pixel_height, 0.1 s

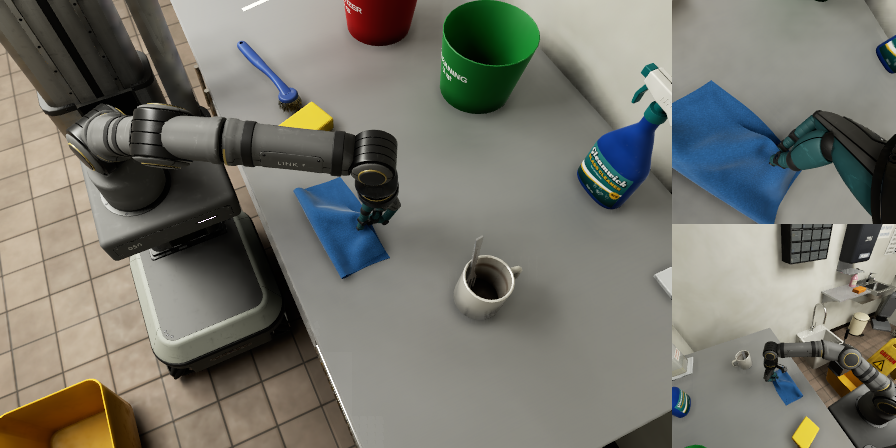R 32 805 438, -46 87 -21, 79 50 35, 0, tips 13 33 106, 14 44 106, 5 37 59. Camera 842, -2 88 48, 100 2 0

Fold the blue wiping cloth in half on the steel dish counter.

R368225028500500500500t500506499i500495498m500500500
